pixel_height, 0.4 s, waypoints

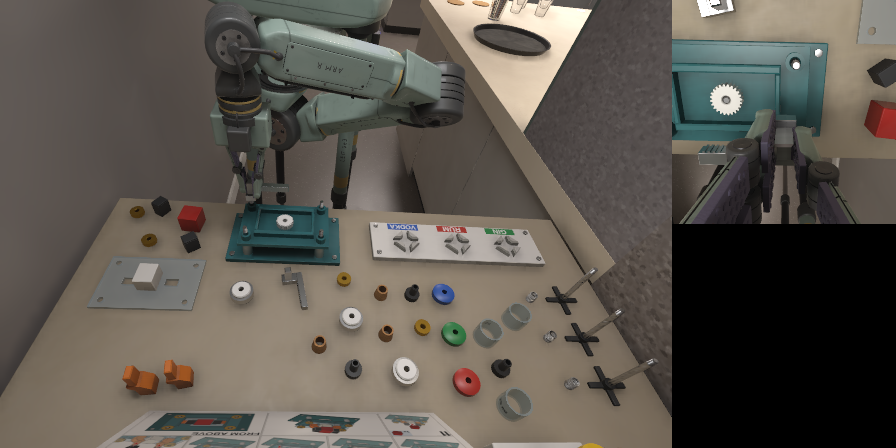R -119 418 479, 1 100 -1, -100 0 -4, 12. Base. Camera 571, 7 73 68, 100 -9 0

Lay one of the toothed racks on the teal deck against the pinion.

R251189132501501500495 B501500500
